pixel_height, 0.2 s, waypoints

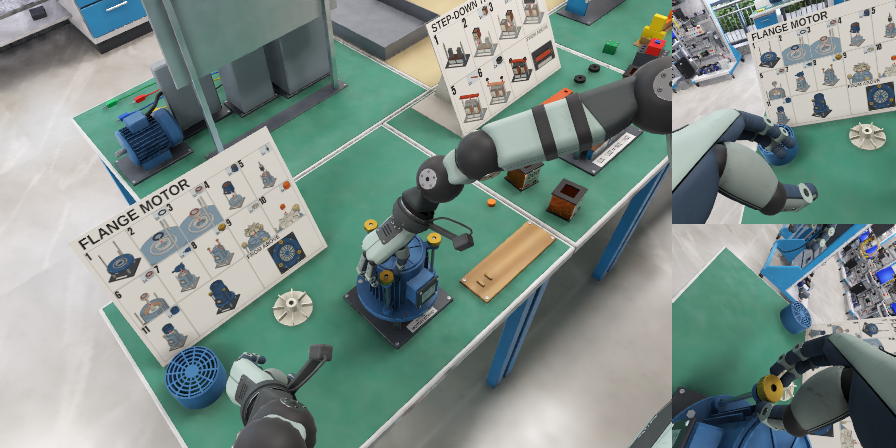R 15 715 475, 0 100 1, -94 1 -34, 26, tips 12 20 104, 21 59 105, 5 58 105, -8 35 51. L -154 673 293, 21 86 47, 91 0 -41, 38, tips 13 -14 104, 20 -65 106, 5 -65 106, -8 -34 56. Base. Camera 902, -7 77 64, 100 10 0

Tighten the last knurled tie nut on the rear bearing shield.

R385273187500444500501t500500501i499501500m500500500r500499503 L273371229500500500499t500500500i500500500m500500500r500500500 B500500500
